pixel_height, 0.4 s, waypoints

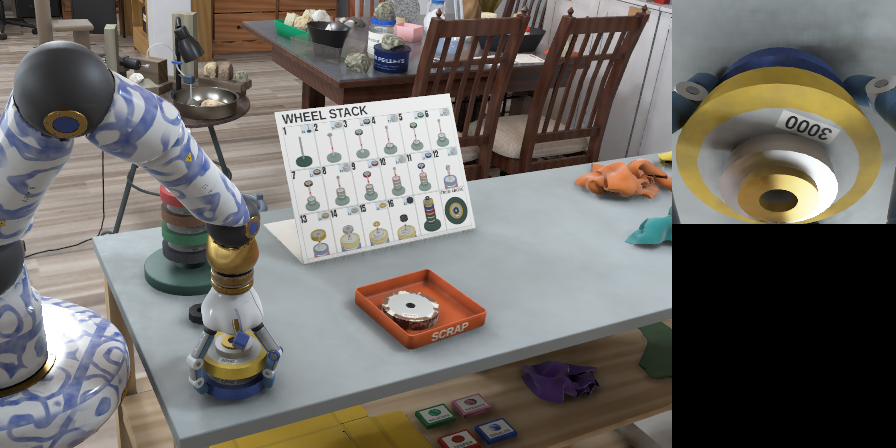R -115 711 939, -1 100 0, -96 -1 27, 92, tips 0 -57 147, 46 26 146, -46 26 146. Base. Camera 732, 3 44 90, 100 -6 0

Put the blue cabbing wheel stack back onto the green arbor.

R230347061500500500485t500515499i478488496m523488496 B500500500
